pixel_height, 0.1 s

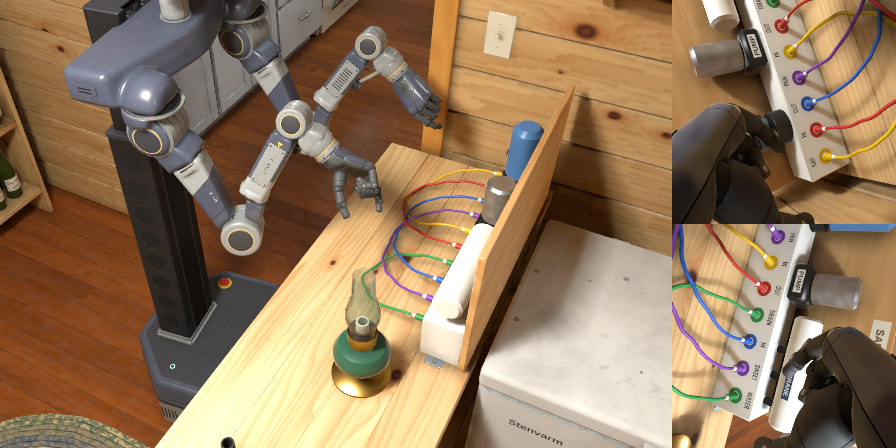R 49 1005 1121, 20 67 -71, 91 14 39, 41, tips 15 8 124, 15 85 125, 7 44 74, -10 40 66, -22 39 60. L 236 1006 1477, 70 65 29, -19 -21 96, 41, tips 15 -8 125, 15 -85 125, 6 -43 74, -10 -40 66, -22 -39 60. Base. Camera 1235, 0 68 73, 100 1 0

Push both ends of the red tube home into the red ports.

R344227193505514505499t500500500i500500500m500499500r500500500l500500500 L422122190496485506499i500500500m500500500r500500500l500500500 B500500500
